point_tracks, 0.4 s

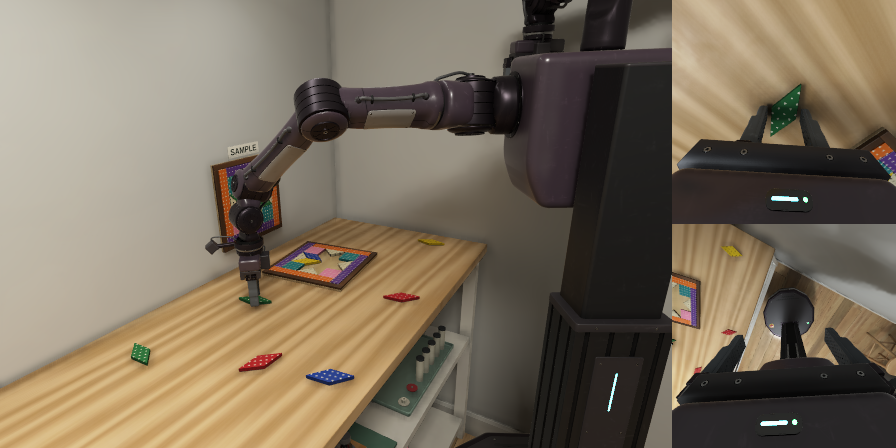R 482 -322 1036, 4 94 33, 100 -1 -8, 110. L -202 180 1051, 4 94 33, -13 -33 94, 45. Base. Camera 528, -4 -94 -33
0: (536.4, 39.5, 0.996)
1: (503.4, 93.4, 1.041)
2: (557.8, 91.5, 1.031)
10: (249.0, 250.7, 1.011)
11: (254.6, 288.8, 1.081)
12: (253.4, 301.3, 1.020)
base: (0.000, 0.000, 0.000)

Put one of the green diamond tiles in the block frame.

0: (536.3, 39.5, 0.996)
1: (503.3, 93.4, 1.041)
2: (557.7, 91.5, 1.031)
10: (248.8, 250.5, 1.010)
11: (254.1, 292.8, 1.060)
12: (253.7, 296.7, 1.041)
